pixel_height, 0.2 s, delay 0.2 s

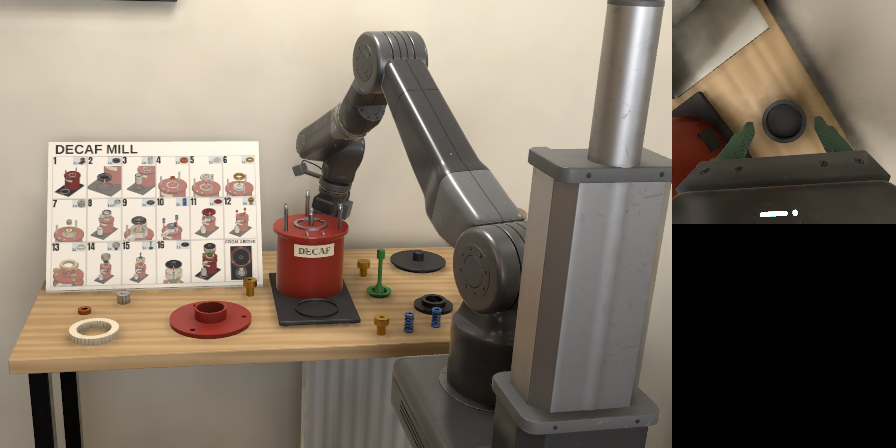R -14 610 1695, -20 98 7, 34 0 94, 86. Base. Camera 652, 1 32 95, 100 -3 0

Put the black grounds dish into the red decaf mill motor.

R319245036500501500500 B500500500
